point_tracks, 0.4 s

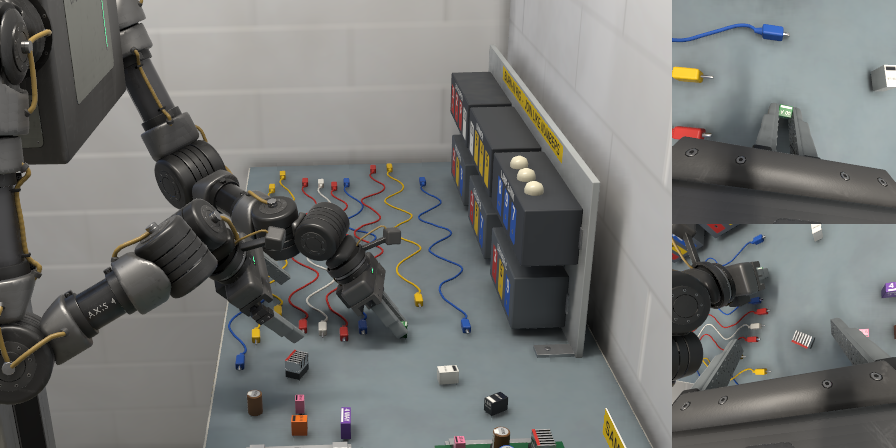R -73 120 1407, 59 51 63, 20 66 -73, 110. L 104 168 1559, 61 75 26, -11 41 -91, 14. Base. Camera 813, -2 -91 -41
0: (233.5, 264.1, 1.331)
1: (279.2, 273.0, 1.454)
2: (293.6, 335.9, 1.359)
10: (354.3, 271.1, 1.527)
11: (397.5, 330.1, 1.543)
12: (398.6, 319.7, 1.574)
base: (0.000, 0.000, 0.000)

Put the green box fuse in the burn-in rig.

10: (354.9, 244.6, 1.513)
11: (398.6, 303.8, 1.531)
12: (399.5, 295.1, 1.557)
